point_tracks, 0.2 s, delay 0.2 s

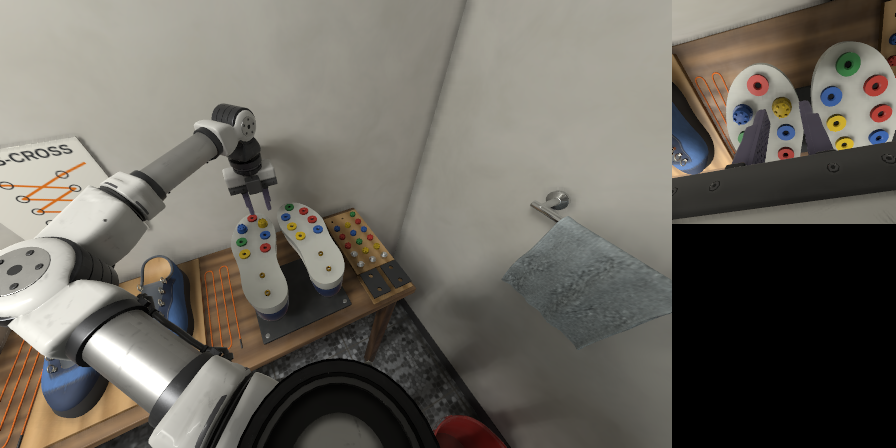R -203 -45 640, 0 70 72, 90 -30 30, 33. Base. Camera 636, 0 -70 -72
0: (247.1, 167.2, 0.554)
1: (248.6, 209.0, 0.632)
2: (268.7, 203.3, 0.648)
base: (0.000, 0.000, 0.000)

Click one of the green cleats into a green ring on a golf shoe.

0: (287.6, 153.0, 0.594)
1: (284.3, 193.9, 0.672)
2: (302.4, 188.9, 0.688)
